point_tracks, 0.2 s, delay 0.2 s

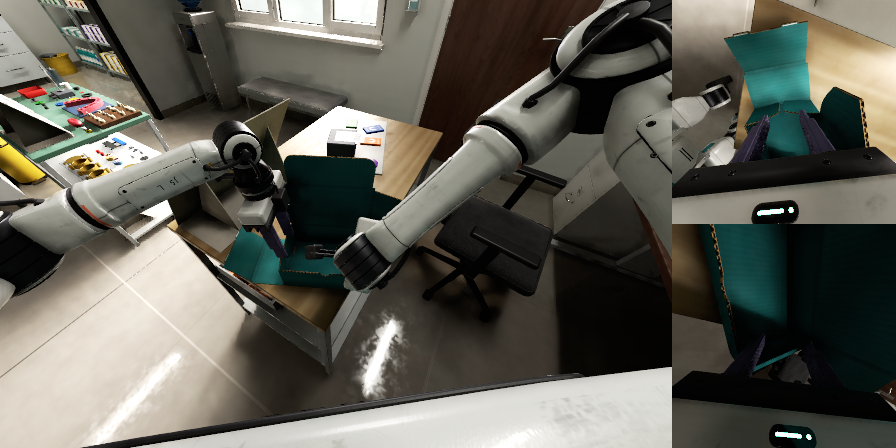R 74 64 554, 15 6 99, 22 -98 2, 70. L -125 44 547, 11 65 75, 11 -76 64, 55. Base. Head -7 50. Camera 1333, 0 -65 -76
0: (363.7, 252.5, 0.436)
1: (361.0, 266.8, 0.553)
2: (368.8, 231.3, 0.555)
10: (267.0, 206.3, 0.457)
11: (287.5, 228.8, 0.572)
12: (279.6, 253.9, 0.523)
base: (0.000, 0.000, 0.000)
head: (-0.121, 0.869)

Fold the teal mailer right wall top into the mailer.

0: (363.3, 245.3, 0.440)
1: (363.4, 258.8, 0.554)
2: (369.2, 239.6, 0.559)
10: (267.7, 206.9, 0.458)
11: (288.3, 227.7, 0.577)
12: (279.0, 257.0, 0.520)
